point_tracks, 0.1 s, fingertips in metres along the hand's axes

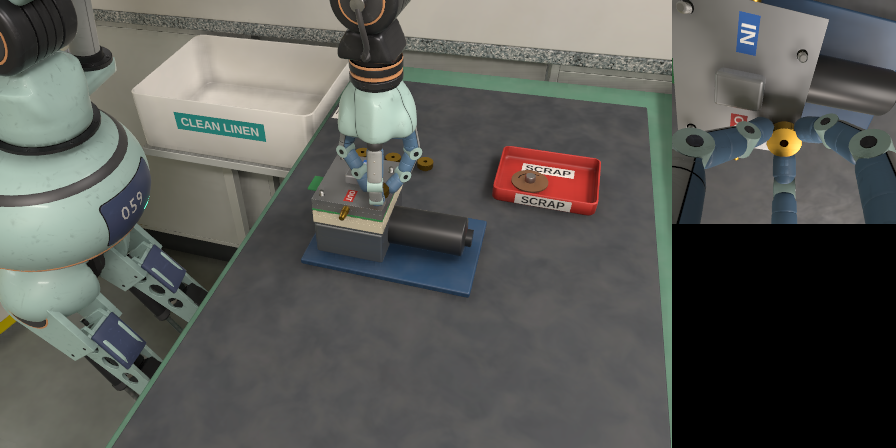R 54 -47 765, 6 75 65, 79 36 -49, 19, tips 0 -17 146, 15 9 146, -15 9 146. Base. Camera 603, -6 -75 -66
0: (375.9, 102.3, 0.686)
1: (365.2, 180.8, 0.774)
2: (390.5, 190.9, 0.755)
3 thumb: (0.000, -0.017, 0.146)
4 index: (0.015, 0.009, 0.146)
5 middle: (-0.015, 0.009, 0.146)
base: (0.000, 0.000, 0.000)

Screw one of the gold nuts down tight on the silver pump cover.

0: (375.6, 101.7, 0.685)
1: (372.8, 180.6, 0.772)
2: (381.7, 190.5, 0.755)
3 thumb: (0.000, -0.002, 0.138)
4 index: (-0.005, -0.003, 0.133)
5 middle: (0.003, -0.003, 0.134)
